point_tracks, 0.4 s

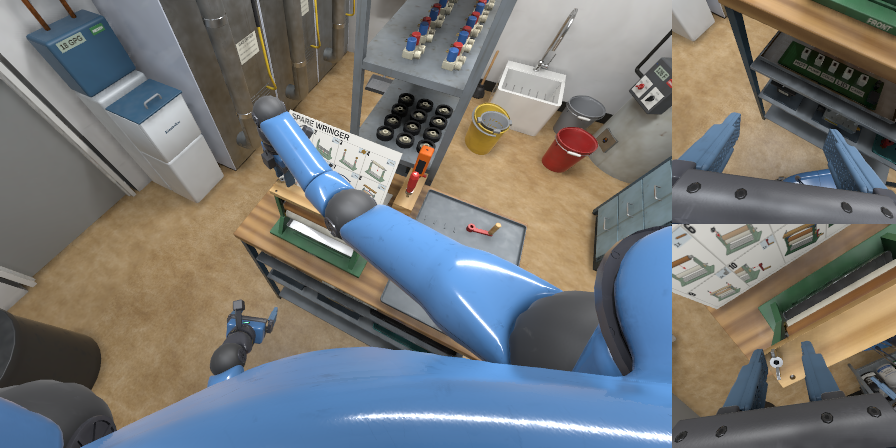R -151 -140 824, 0 50 87, 66 65 -38, 40. L -238 264 844, 2 -20 98, 99 14 1, 94. Base. Camera 1748, 0 -51 -86
0: (277.0, 146.2, 0.721)
1: (278.6, 170.3, 0.836)
2: (290.5, 182.0, 0.813)
10: (243.3, 332.9, 0.726)
11: (275.4, 312.2, 0.844)
12: (238.3, 307.2, 0.843)
base: (0.000, 0.000, 0.000)

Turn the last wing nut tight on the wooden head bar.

0: (285.4, 152.0, 0.712)
1: (285.8, 175.9, 0.826)
2: (298.0, 187.8, 0.803)
10: (243.5, 332.7, 0.726)
11: (275.6, 312.1, 0.844)
12: (238.5, 307.1, 0.843)
